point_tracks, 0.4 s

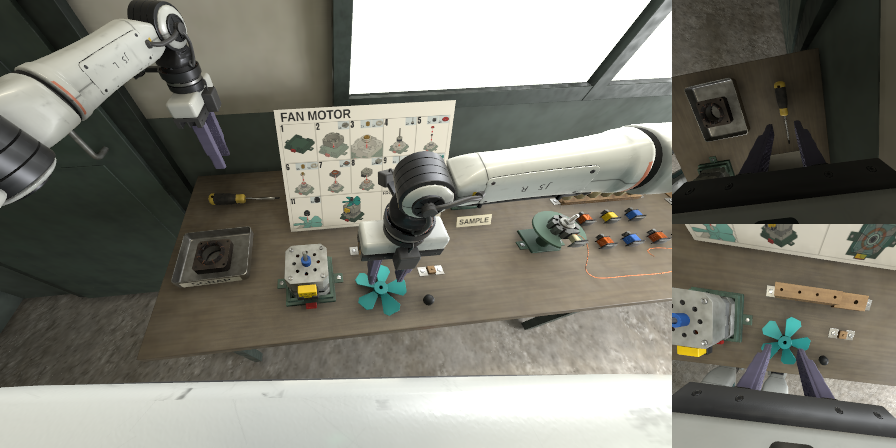R 102 106 493, 0 59 81, 100 -7 5, 47. L -284 -165 594, 0 59 81, -7 -81 59, 38. Base. Head -1 54. Camera 1347, 0 -59 -81
0: (396.7, 244.6, 0.396)
1: (368.4, 276.1, 0.491)
2: (400.5, 273.4, 0.495)
10: (198.0, 108.9, 0.497)
11: (222.7, 148.9, 0.611)
12: (217.8, 163.9, 0.577)
base: (0.000, 0.000, 0.000)
head: (-0.017, 0.942)

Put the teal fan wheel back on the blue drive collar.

0: (392.1, 257.5, 0.437)
1: (368.2, 284.2, 0.532)
2: (395.2, 281.9, 0.535)
10: (198.0, 108.9, 0.497)
11: (222.8, 148.8, 0.611)
12: (217.8, 163.9, 0.577)
head: (-0.017, 0.941)
